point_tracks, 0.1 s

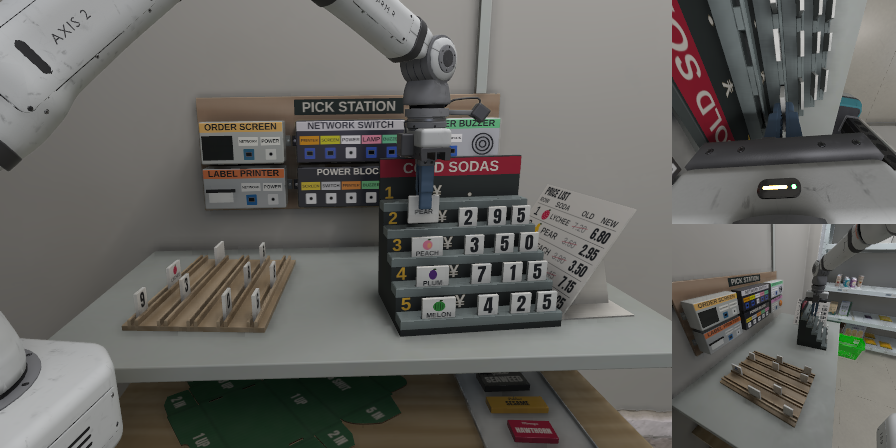R 148 -38 755, 2 97 24, 11 24 -97, 4. Camera 337, -1 -97 -24
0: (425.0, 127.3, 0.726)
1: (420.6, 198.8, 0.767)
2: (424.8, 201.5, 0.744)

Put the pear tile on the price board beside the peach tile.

0: (424.3, 129.4, 0.728)
1: (420.4, 200.8, 0.767)
2: (423.9, 203.1, 0.747)
